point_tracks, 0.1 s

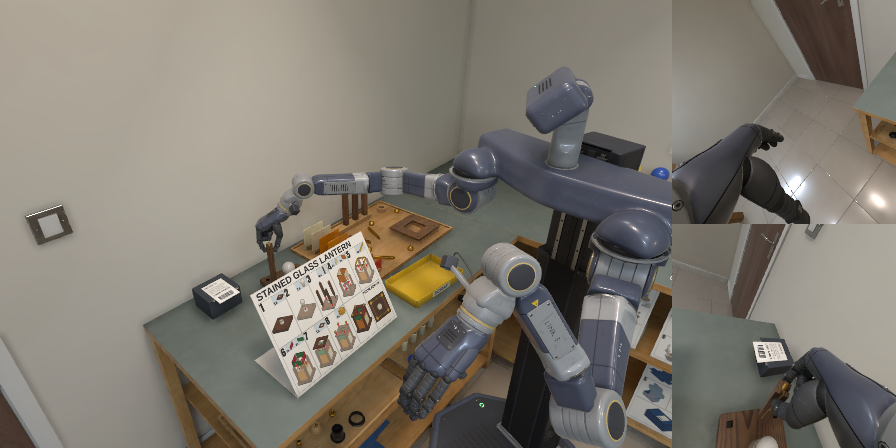R -215 79 1415, -1 91 42, -100 3 -8, 7, tips 16 30 124, 15 62 125, 7 43 68, -10 41 60, -21 41 54. L 162 270 725, 5 87 49, 89 -26 38, 96, tips 15 12 123, 21 -106 124, 4 -106 125, -13 -107 122, -28 -104 102. Base. Camera 963, -4 -87 -49
0: (266.4, 213.4, 1.365)
1: (272.8, 247.2, 1.416)
2: (264.3, 247.6, 1.414)
3: (0.016, 0.030, 0.124)
4: (0.015, 0.062, 0.125)
5: (0.007, 0.043, 0.068)
6: (-0.010, 0.041, 0.060)
7: (-0.021, 0.041, 0.054)
10: (437.9, 332.0, 0.666)
11: (460.2, 372.2, 0.747)
12: (403.9, 400.4, 0.703)
13: (0.015, 0.012, 0.123)
14: (0.021, -0.106, 0.124)
15: (0.004, -0.106, 0.125)
16: (-0.013, -0.107, 0.122)
17: (-0.028, -0.104, 0.102)
base: (0.000, 0.000, 0.000)

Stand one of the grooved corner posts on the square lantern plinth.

0: (265.7, 211.8, 1.373)
1: (270.3, 246.0, 1.422)
2: (264.1, 245.8, 1.422)
3: (0.015, 0.035, 0.123)
4: (0.015, 0.058, 0.124)
5: (0.007, 0.043, 0.069)
7: (-0.021, 0.040, 0.055)
10: (438.2, 332.1, 0.665)
11: (460.3, 372.2, 0.747)
12: (404.0, 400.4, 0.703)
